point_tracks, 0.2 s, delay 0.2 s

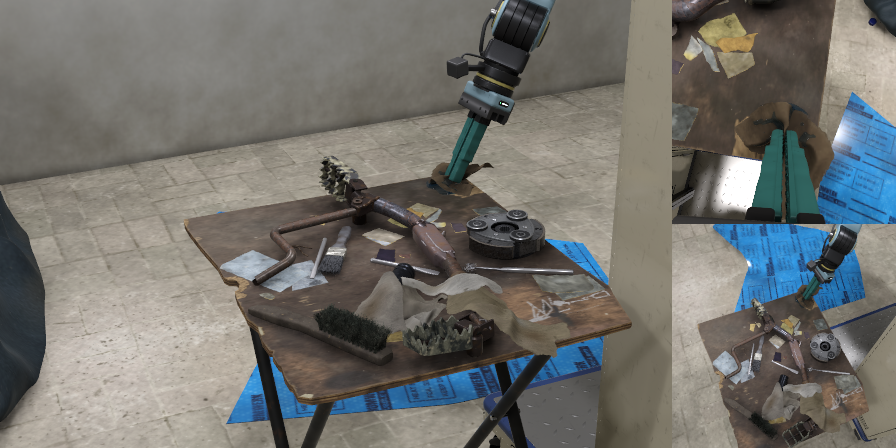R 184 -79 1598, -38 90 22, -42 -38 83, 3. Camera 638, -4 -90 -43
0: (485.7, 100.0, 1.571)
1: (457.8, 174.5, 1.588)
2: (450.2, 169.6, 1.607)

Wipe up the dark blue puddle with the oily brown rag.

0: (482.6, 101.0, 1.570)
1: (455.2, 175.9, 1.586)
2: (446.7, 170.3, 1.607)
